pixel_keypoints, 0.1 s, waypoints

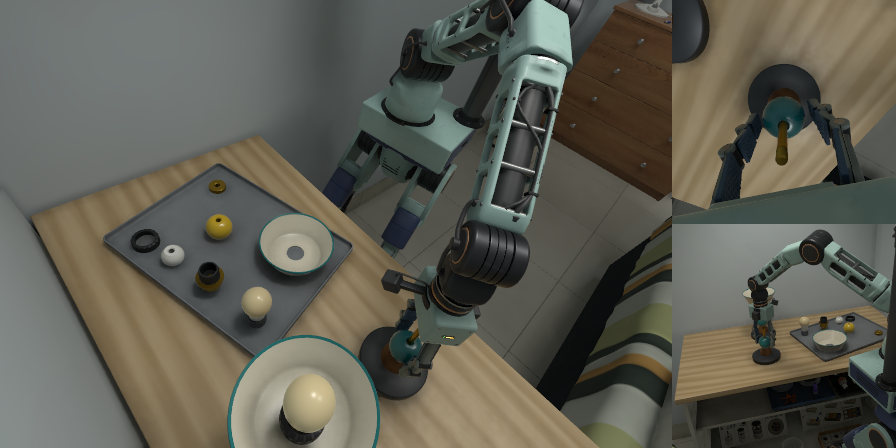R 126 215 611, -18 64 74, 3 -75 66, 72. Camera 667, 17 -64 -75

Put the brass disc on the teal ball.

R597632488573717492568640491
